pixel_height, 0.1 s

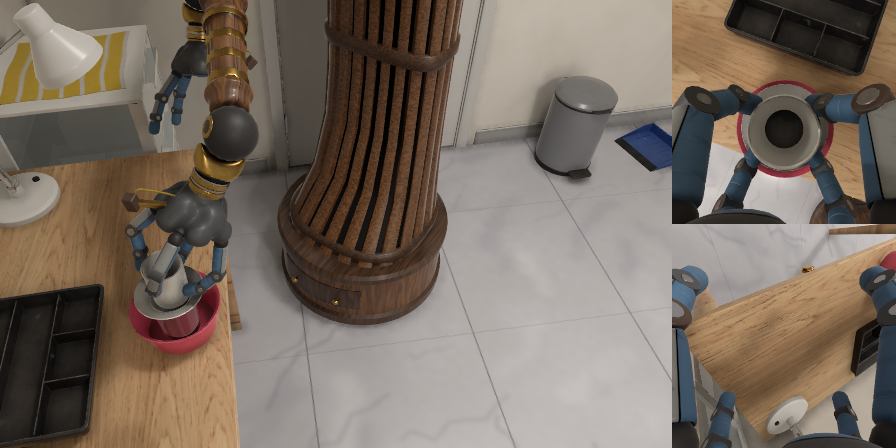R -306 748 1007, -8 87 -49, -72 -39 -58, 195, tips 0 -110 179, 109 0 179, 0 109 179, -109 0 179. L -289 741 577, -47 83 -29, -88 -39 29, 65, tips 0 43 178, 42 -1 177, 0 -42 178, -42 0 178. Camera 897, 0 73 68, 100 0 0

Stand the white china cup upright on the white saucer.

R200124149t500500500i500500500m500501500r500500500 L165274155500500500485t500495498i492501497m500509496r510499496
